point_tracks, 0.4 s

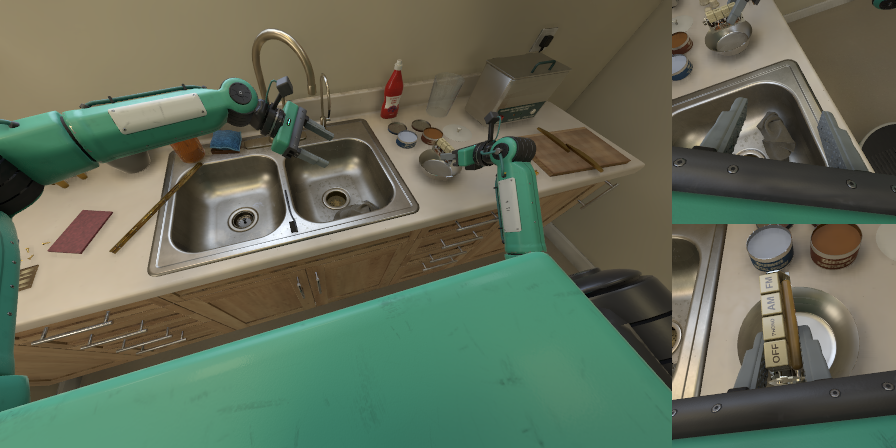R 379 -231 751, -29 -25 92, 93 -31 21, 28. L -26 -185 554, 84 29 47, -15 94 -30, 70. Camera 1505, 0 -55 -83
0: (479.8, 152.6, 0.640)
1: (442.0, 156.0, 0.746)
2: (453.8, 152.4, 0.756)
10: (278.3, 124.2, 0.498)
11: (321.5, 163.7, 0.540)
12: (327.6, 133.2, 0.567)

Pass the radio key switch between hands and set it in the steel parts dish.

0: (477.7, 154.4, 0.649)
1: (444.0, 156.4, 0.757)
2: (449.0, 154.9, 0.762)
10: (278.2, 124.2, 0.498)
11: (321.4, 163.8, 0.540)
12: (327.5, 133.3, 0.567)
